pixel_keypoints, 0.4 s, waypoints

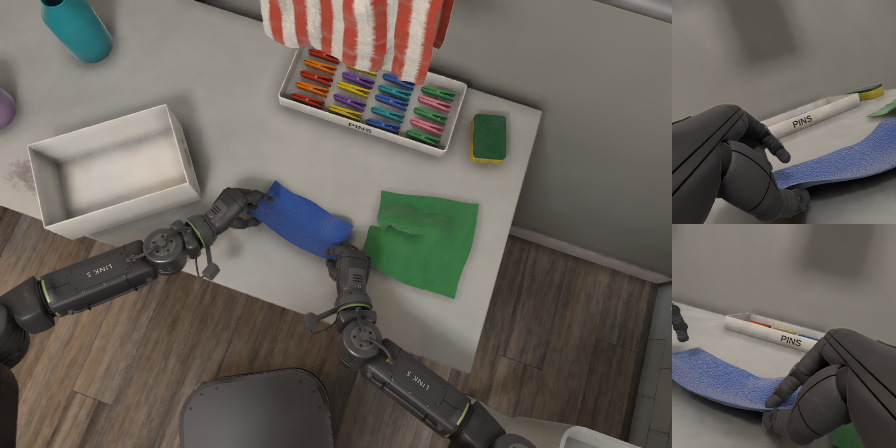R -8 47 955, -39 -36 85, 34 -91 -23, 0, tips 11 22 104, 16 31 101, 5 38 53, -9 36 47, -18 35 43. L -138 -29 977, 66 -2 75, -38 85 36, 17, tips 13 -19 104, 13 -60 105, 5 -37 62, -8 -34 55, -18 -33 50. Camera 970, 1 -24 -97

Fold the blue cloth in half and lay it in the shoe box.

R521578500493543500496528500t503517495i502491495m500500500r500500500l500500500 L373473501423482499428465503t500492500i500506500m500500501r500500500l500500499
